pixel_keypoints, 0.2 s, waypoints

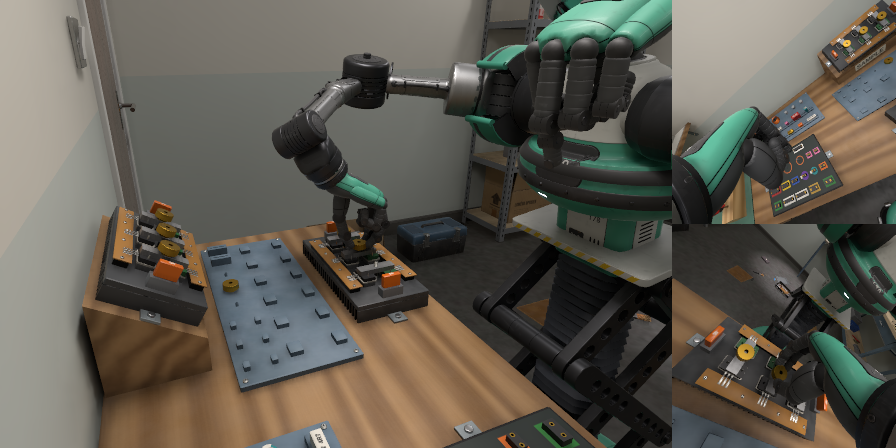R 40 29 763, 1 92 38, 92 -16 35, 18, tips 14 30 124, 24 63 125, 6 63 125, -10 41 57, -21 41 51. L 181 -59 359, 0 93 38, 93 -14 35, 0, tips 21 -44 81, 17 -48 125, 6 -43 74, -10 -40 66, -22 -38 60. Base. Camera 387, 0 -93 -38

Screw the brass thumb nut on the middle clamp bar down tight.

R521423501515522511527522490t502513496i499493497m500492497r500502499l500500500 L749149502t500500500i500500500m500500500r500500500l500500500 B500500500
